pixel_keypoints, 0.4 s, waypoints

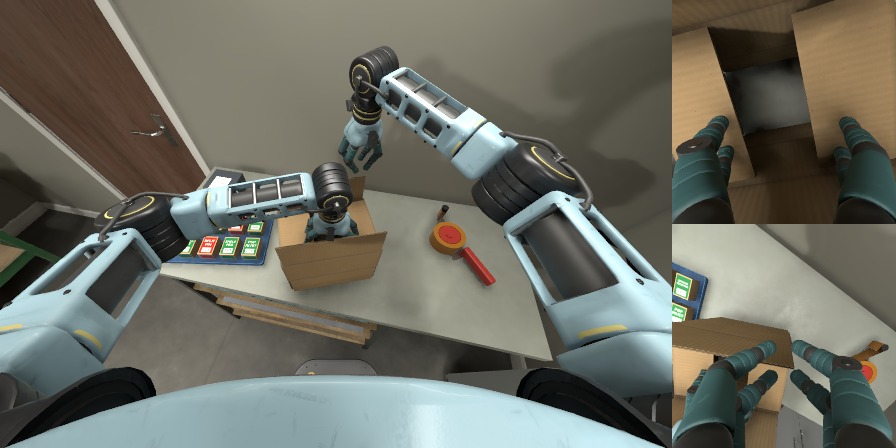R 59 -163 597, -4 49 87, 93 -31 21, 15, tips 18 -15 131, 19 16 132, -19 15 131, -19 -15 131. L -12 36 599, -2 46 89, 100 5 0, 112, tips 19 66 131, 19 -66 131, -19 -66 131, -19 66 131. Base. Head 0 55. Camera 715, 0 -57 -82

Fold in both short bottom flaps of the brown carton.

R525352516512413513524407514t500501500i500500499m500500500r500500500 L495487503519520502470517503t500500500i500500500m500503501r500501500 B500500500
